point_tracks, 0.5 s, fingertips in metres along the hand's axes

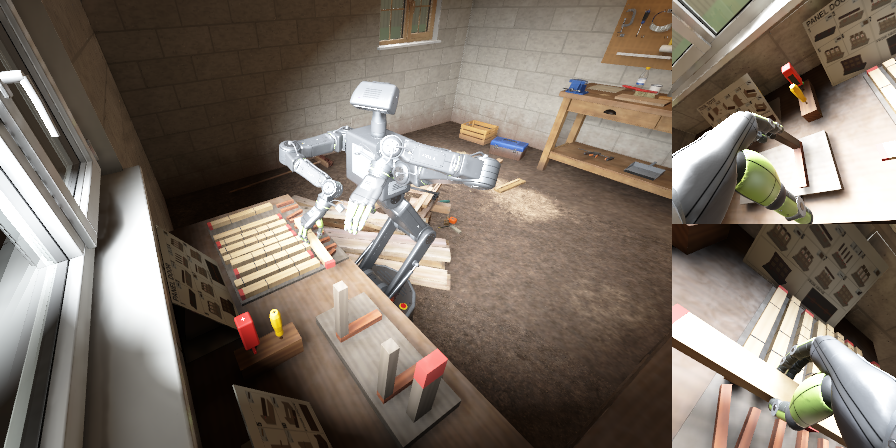R -93 59 1253, 3 80 59, -89 30 -35, 30, tips 14 26 124, 23 70 125, 6 70 124, -10 43 56, -22 42 51. L 76 -16 927, 4 81 59, 68 -45 57, 96, tips 15 12 123, 21 -106 124, 4 -106 125, -13 -107 122, -28 -104 102. Base. Camera 896, -3 -81 -59
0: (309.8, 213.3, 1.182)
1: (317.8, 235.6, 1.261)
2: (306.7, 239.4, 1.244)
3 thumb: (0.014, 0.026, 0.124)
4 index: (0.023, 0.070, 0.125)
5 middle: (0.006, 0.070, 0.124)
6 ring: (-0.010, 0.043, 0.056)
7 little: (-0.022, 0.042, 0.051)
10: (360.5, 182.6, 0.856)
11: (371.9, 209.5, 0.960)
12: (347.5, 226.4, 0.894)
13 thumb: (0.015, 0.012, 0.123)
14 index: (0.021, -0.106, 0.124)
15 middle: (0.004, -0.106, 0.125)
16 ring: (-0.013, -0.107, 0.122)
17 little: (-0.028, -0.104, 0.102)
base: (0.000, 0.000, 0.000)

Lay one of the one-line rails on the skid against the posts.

0: (309.7, 213.3, 1.181)
1: (316.0, 236.1, 1.258)
2: (308.2, 238.8, 1.246)
3 thumb: (0.018, 0.064, 0.107)
4 index: (0.021, 0.049, 0.118)
5 middle: (0.005, 0.051, 0.117)
7 little: (-0.021, 0.042, 0.051)
10: (360.4, 182.7, 0.856)
11: (371.8, 209.5, 0.960)
12: (347.4, 226.5, 0.894)
base: (0.006, 0.114, 0.018)
